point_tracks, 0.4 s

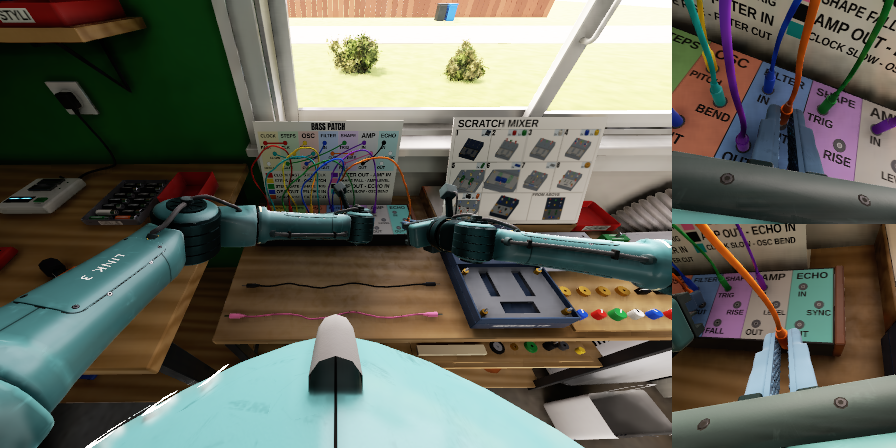R 188 2 593, -22 -13 97, 96 -19 19, 9. L 17 -25 687, -14 -15 98, 98 -13 13, 9. Base. Head 0 46. Camera 560, 0 -70 -72
0: (438.7, 231.6, 0.477)
1: (403.1, 224.9, 0.590)
2: (413.4, 222.7, 0.596)
10: (349.0, 220.3, 0.570)
11: (345.6, 214.1, 0.689)
12: (335.9, 215.3, 0.686)
base: (0.000, 0.000, 0.000)
head: (-0.001, 0.802)

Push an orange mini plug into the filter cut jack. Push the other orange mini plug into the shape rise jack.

0: (438.5, 231.5, 0.477)
1: (404.6, 224.6, 0.591)
2: (411.7, 223.1, 0.595)
10: (348.5, 224.0, 0.579)
11: (343.6, 217.6, 0.697)
12: (336.9, 218.4, 0.695)
head: (-0.001, 0.800)
